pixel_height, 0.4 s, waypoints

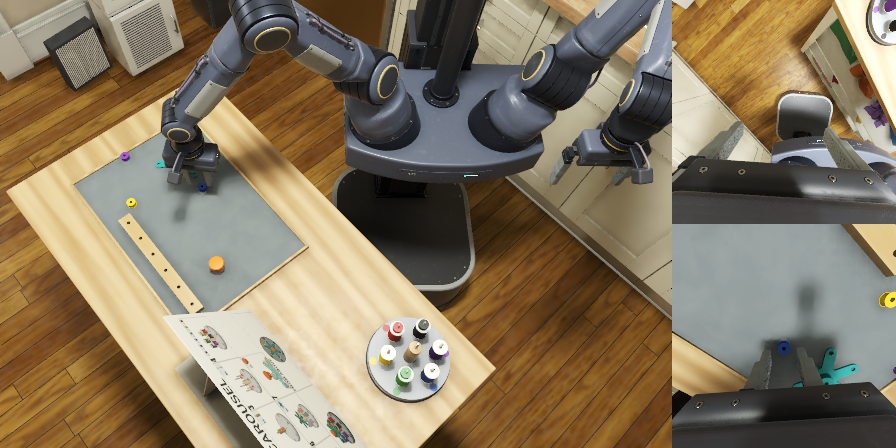R -262 1131 682, 0 100 0, -100 0 9, 34. L 512 890 560, 0 100 0, -100 0 -1, 110. Base. Camera 1185, 4 89 45, 100 -5 0

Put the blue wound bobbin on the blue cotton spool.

R198178052500500500500 L586177294500500500500 B500500501
